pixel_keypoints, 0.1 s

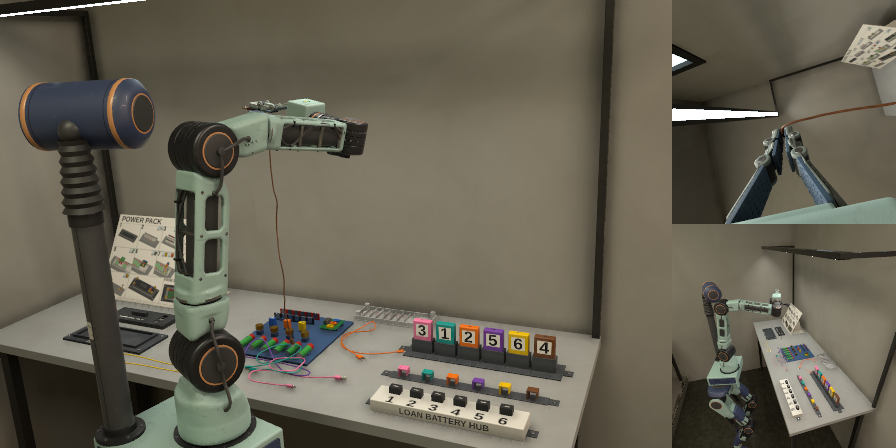R -179 -260 1522, -74 -29 61, -7 93 36, 6. Base. Camera 1644, -6 -96 -26

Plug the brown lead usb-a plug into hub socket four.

R458345500422323501421336499 B500500500
